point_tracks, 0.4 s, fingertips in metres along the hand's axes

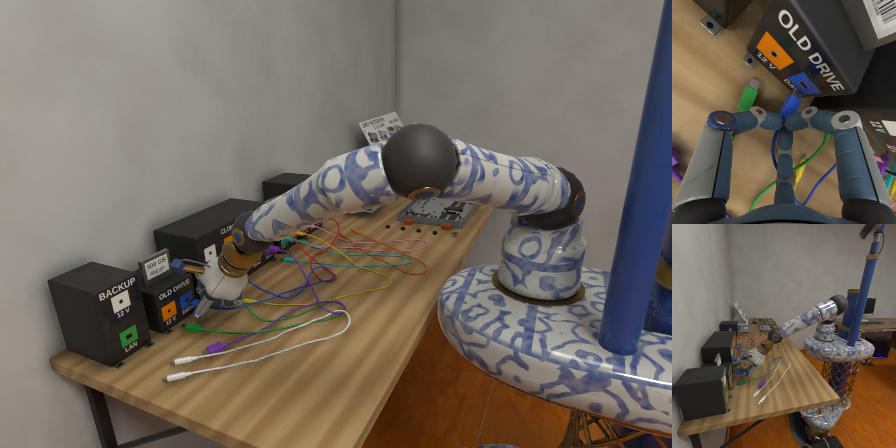R -266 167 917, -50 61 61, 30 -54 78, 4, tips 0 -10 133, 8 5 132, -8 6 133. Base. Camera 494, -4 -94 -34
0: (226.0, 272.8, 0.843)
1: (202.4, 308.5, 0.907)
2: (208.7, 300.4, 0.926)
3 thumb: (0.000, -0.010, 0.133)
4 index: (0.008, 0.005, 0.132)
5 middle: (-0.008, 0.006, 0.133)
base: (0.000, 0.000, 0.000)

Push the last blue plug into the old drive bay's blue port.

0: (224.9, 273.3, 0.843)
1: (201.8, 308.0, 0.909)
2: (208.0, 300.6, 0.927)
3 thumb: (0.000, -0.009, 0.132)
4 index: (0.008, 0.005, 0.131)
5 middle: (-0.008, 0.005, 0.132)
